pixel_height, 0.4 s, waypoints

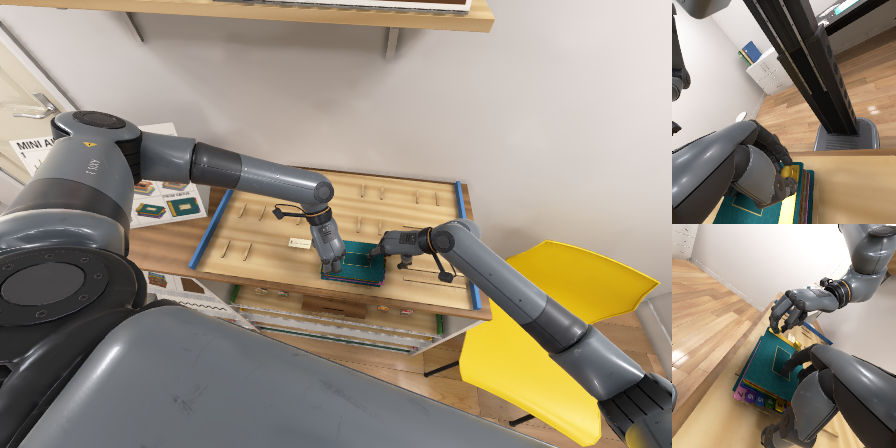R 141 647 311, -15 99 5, -94 -15 30, 47, tips 17 3 123, 27 90 124, 6 44 75, -13 40 67. L -26 631 296, 1 100 0, -47 1 88, 14, tips 18 -32 123, 25 -64 124, 6 -61 124, -14 -43 56. Base. Head 19 56. Camera 705, 0 83 56, 100 0 0

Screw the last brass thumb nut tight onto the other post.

R385260053500500498498t500500499i500496501m500500500r500500500 L326262075500584501486t500490497i500506498m500504498r500500500 B500500500 E501500
